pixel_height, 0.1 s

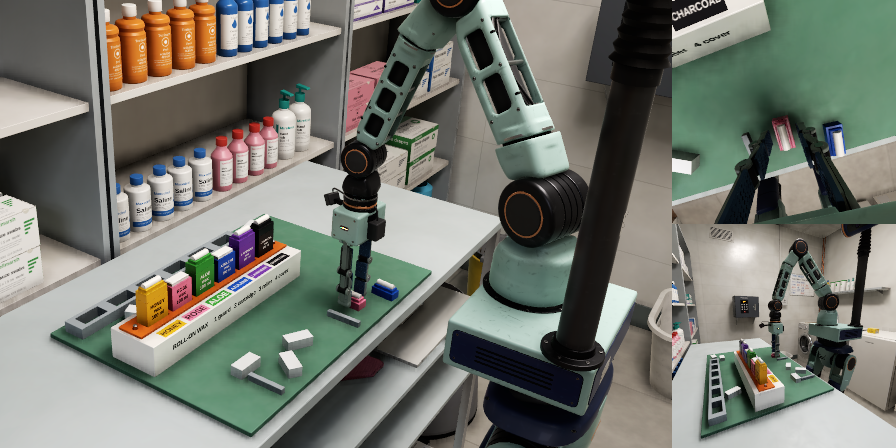R 83 801 1347, 0 100 -1, 58 0 81, 41. Base. Camera 847, 3 44 90, 100 -6 0

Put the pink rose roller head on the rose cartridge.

R352293037500500500500 B500500500
